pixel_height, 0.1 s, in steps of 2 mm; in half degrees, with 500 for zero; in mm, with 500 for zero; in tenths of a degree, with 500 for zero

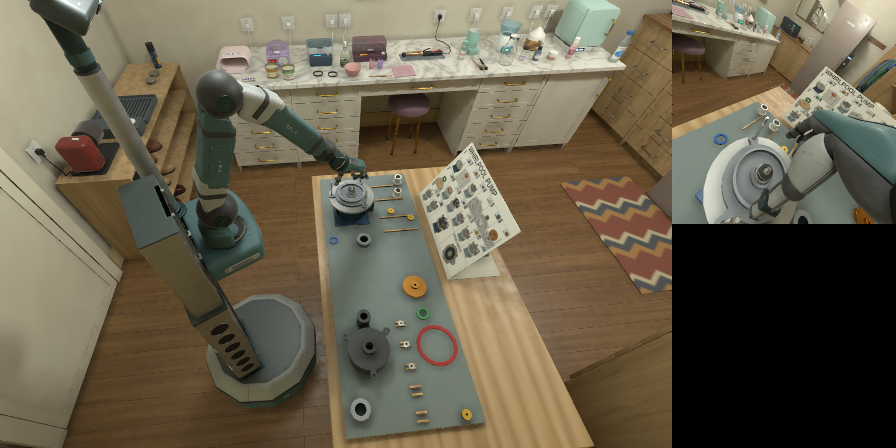R 55 846 884, -5 99 17, 96 0 28, 71, tips 15 -12 123, 15 105 124, 6 44 74. Base. Camera 1921, 0 78 63, 100 0 0

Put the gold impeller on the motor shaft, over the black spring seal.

R354180542499503499477t500518498i500487501m500500500 B500500500
